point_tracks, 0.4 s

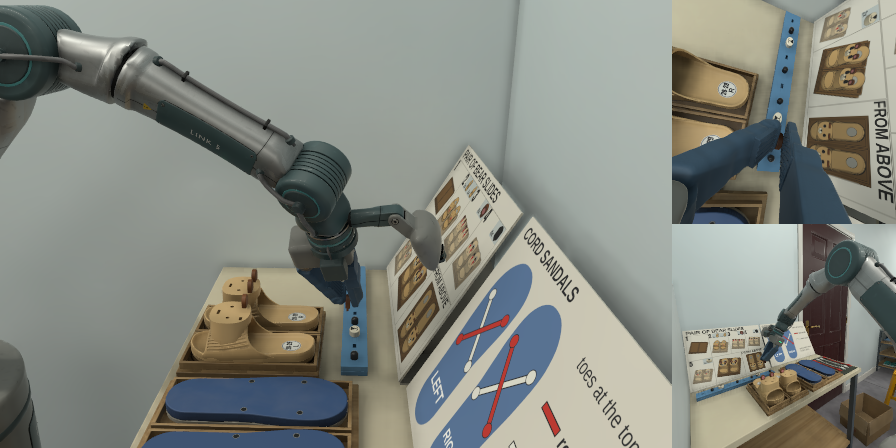R 23 107 936, 20 64 74, 98 -9 -19, 6. Base. Camera 517, 0 -94 -34
0: (334.1, 245.0, 0.847)
1: (341.6, 294.1, 0.938)
2: (358.5, 293.0, 0.933)
base: (0.000, 0.000, 0.000)

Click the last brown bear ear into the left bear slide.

0: (265.1, 219.4, 0.793)
1: (282.7, 274.3, 0.884)
2: (300.2, 272.4, 0.879)
